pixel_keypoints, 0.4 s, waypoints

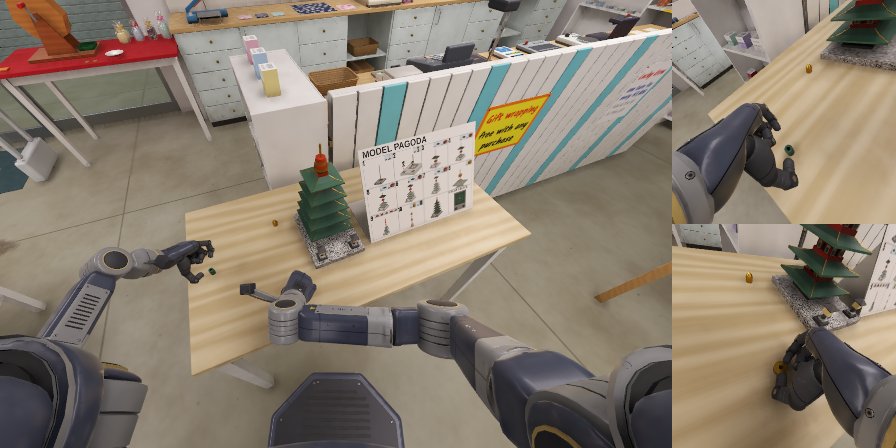R -134 196 710, -32 47 82, 38 -73 57, 8, tips 17 29 106, 18 60 108, 7 43 71, -10 40 63, -21 39 57. L -374 126 716, 34 61 71, -13 78 -61, 30, tips 15 -16 108, 16 -79 107, 6 -43 74, -10 -40 66, -21 -39 59. Base. Camera 680, 0 -62 -79

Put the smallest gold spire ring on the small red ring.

R461560443451586454454578448t500501498i501495498m500500495r500500496l500500497 L340529500367576496377549504t500501501i500499500m500500500r500500500l500500499 B500500500
